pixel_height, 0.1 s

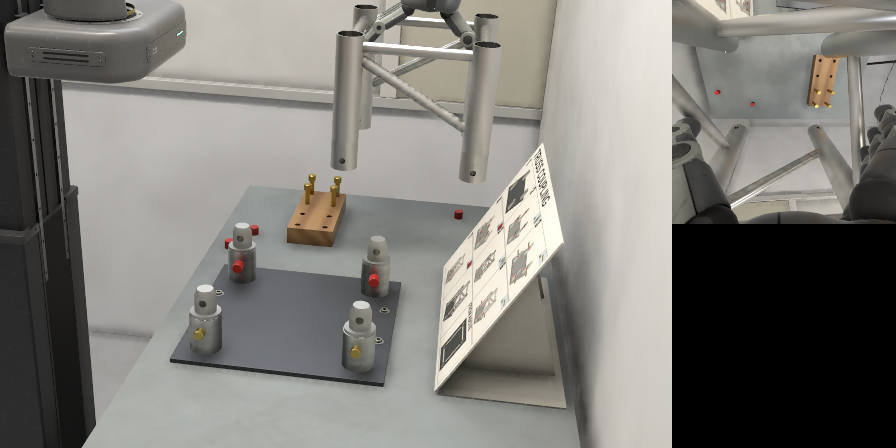R 176 422 1708, -8 100 1, -99 -8 14, 152, tips 0 -116 158, 30 117 161, 0 119 160, -30 119 160. Base. Camera 775, 2 41 91, 100 -4 0

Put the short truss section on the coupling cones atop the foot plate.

R404058367500500501500t500494495i500507493m500507493r500508494 B500500500
